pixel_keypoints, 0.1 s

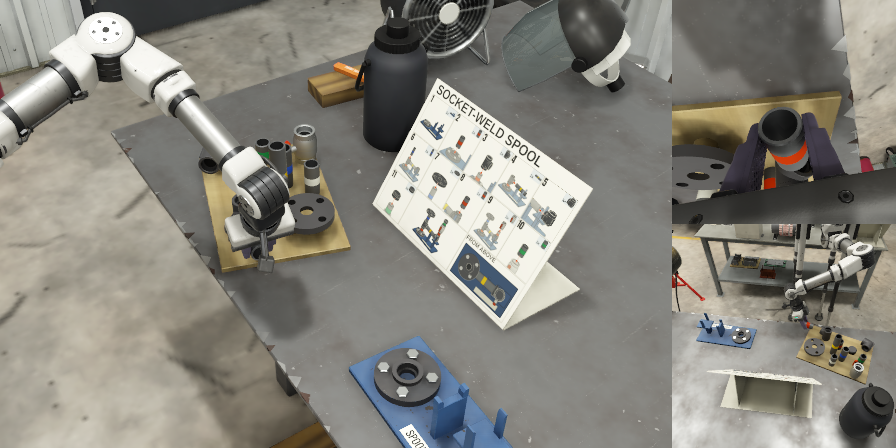R -143 43 1436, -13 41 90, -92 28 -26, 32. Base. Camera 1045, -1 -75 -66

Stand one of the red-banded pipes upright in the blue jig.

R435479471444534464434540470 B500500500
